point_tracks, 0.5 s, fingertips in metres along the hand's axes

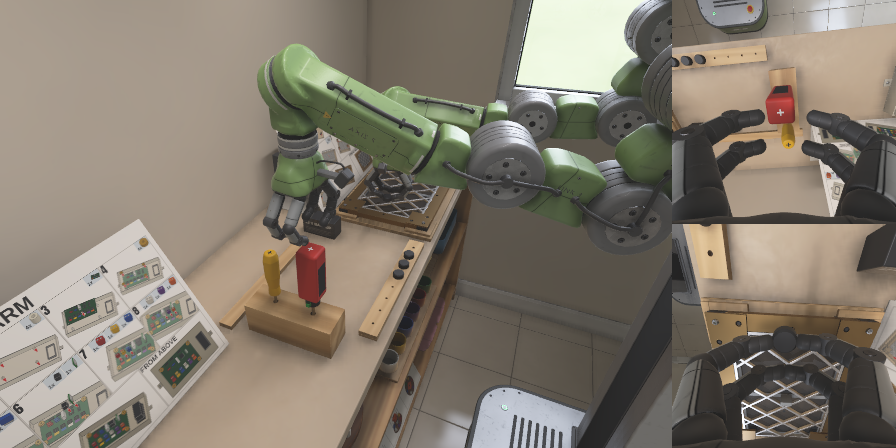R 146 -75 1153, 4 83 56, -93 -17 32, 20, tips 18 -17 130, 18 19 130, -18 6 130, -18 -6 130. L -51 14 714, 3 83 56, -54 49 -69, 41, tips 19 30 132, 18 -27 131, -18 -27 131, -18 28 131. Base. Camera 676, -3 -83 -56
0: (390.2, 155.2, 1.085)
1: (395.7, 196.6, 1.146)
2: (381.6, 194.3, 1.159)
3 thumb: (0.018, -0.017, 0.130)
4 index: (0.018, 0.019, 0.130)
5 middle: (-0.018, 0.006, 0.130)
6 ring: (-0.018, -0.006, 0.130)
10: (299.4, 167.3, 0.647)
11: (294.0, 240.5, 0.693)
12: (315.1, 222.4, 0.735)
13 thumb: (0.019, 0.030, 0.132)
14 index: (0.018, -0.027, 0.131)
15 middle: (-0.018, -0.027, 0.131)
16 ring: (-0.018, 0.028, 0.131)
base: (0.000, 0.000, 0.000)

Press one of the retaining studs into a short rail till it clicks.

0: (387.5, 158.0, 1.106)
1: (390.1, 198.3, 1.169)
2: (381.7, 196.5, 1.178)
3 thumb: (0.018, -0.009, 0.126)
4 index: (0.018, 0.005, 0.124)
5 middle: (-0.018, -0.004, 0.123)
6 ring: (-0.018, 0.005, 0.123)
10: (299.3, 167.4, 0.647)
11: (294.5, 240.0, 0.694)
12: (314.6, 222.8, 0.734)
13 thumb: (0.019, 0.028, 0.130)
14 index: (0.018, -0.026, 0.131)
15 middle: (-0.018, -0.026, 0.131)
16 ring: (-0.018, 0.026, 0.131)
